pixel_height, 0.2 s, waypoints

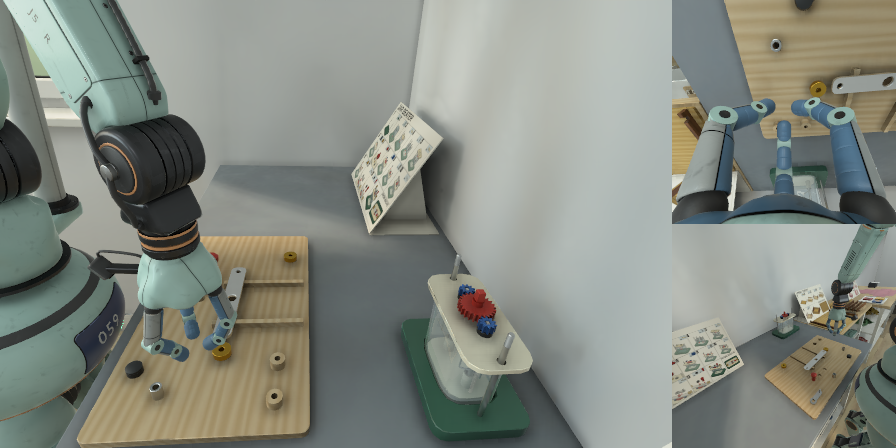R -171 375 335, 1 100 0, 52 -1 86, 22, tips 0 -20 146, 16 9 145, -16 9 145. Base. Camera 492, 2 49 87, 100 -4 0

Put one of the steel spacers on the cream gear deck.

R167349105500499500506t500498501i503502501m497502501 B500500500
